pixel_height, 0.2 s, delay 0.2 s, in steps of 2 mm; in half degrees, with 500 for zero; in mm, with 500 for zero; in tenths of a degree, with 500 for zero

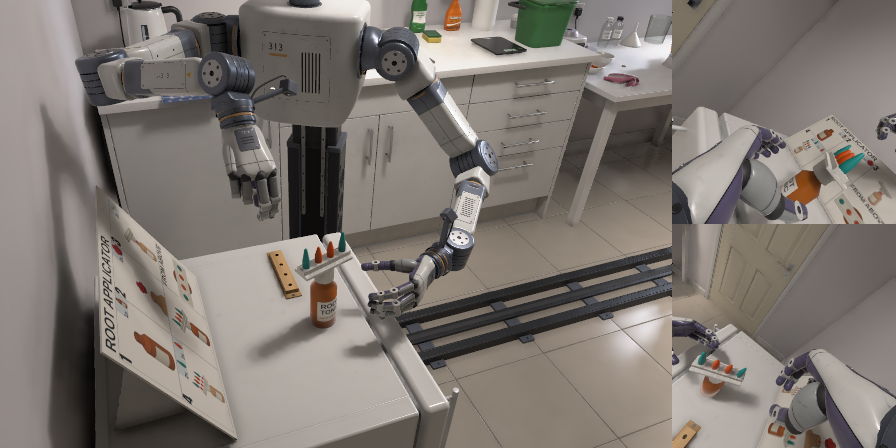R -110 508 775, 1 100 -2, 41 -2 -91, 27, tips 15 26 125, 24 67 125, 6 68 125, -10 40 66, -21 39 59. L 91 691 794, -99 6 -10, -10 4 99, 82, tips 15 2 124, 21 -95 125, 4 -95 125, -12 -95 122, -27 -96 107. Base. Camera 1638, 2 57 82, 100 -3 0

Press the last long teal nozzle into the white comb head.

R261205565t500500500i500501500m500500500r500500500l500500501 L377279476500500500501i500500500m500500500r500500500l500500500 B500500500
